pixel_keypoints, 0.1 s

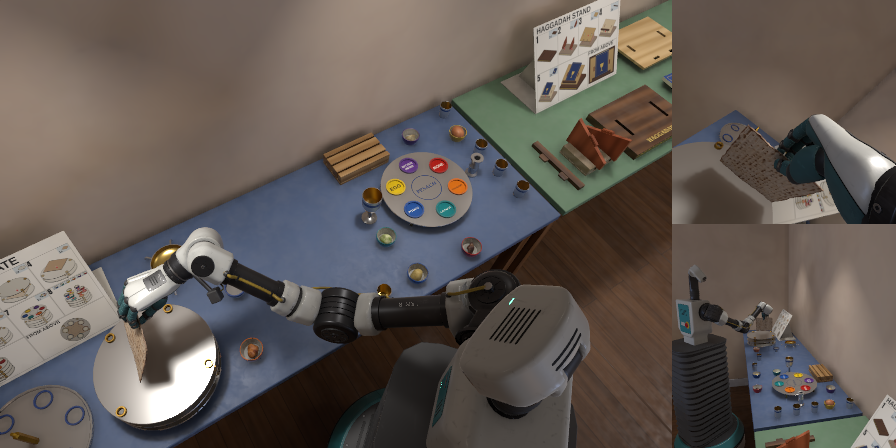R -423 207 1036, -45 67 59, -69 16 -71, 0, tips 15 39 124, 21 55 125, 3 52 125, -12 52 121, -28 50 109. Base. Camera 1268, 2 -53 -85

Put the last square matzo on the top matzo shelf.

R309617485300664484291669483t499514495i499494498m501495497r500500500l500500500 B500500500
